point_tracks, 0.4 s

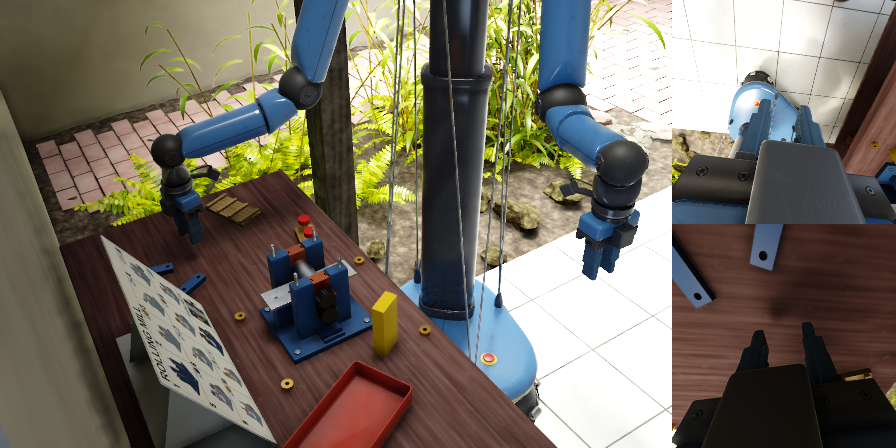R -343 22 1551, 7 80 60, -70 -39 60, 40. L 479 80 1205, 7 80 59, -90 31 -32, 30. Base. Camera 1778, -7 -80 -60
0: (178.2, 190.1, 1.480)
1: (196.3, 237.6, 1.533)
2: (181.9, 227.5, 1.569)
10: (609.3, 213.2, 1.134)
11: (586.9, 271.2, 1.197)
12: (608.0, 262.2, 1.213)
base: (0.000, 0.000, 0.000)

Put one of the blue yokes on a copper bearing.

0: (178.2, 190.2, 1.480)
1: (196.3, 237.7, 1.533)
2: (181.9, 227.6, 1.569)
10: (609.5, 213.6, 1.134)
11: (587.1, 271.5, 1.197)
12: (608.2, 262.5, 1.213)
base: (0.019, -0.043, 0.180)
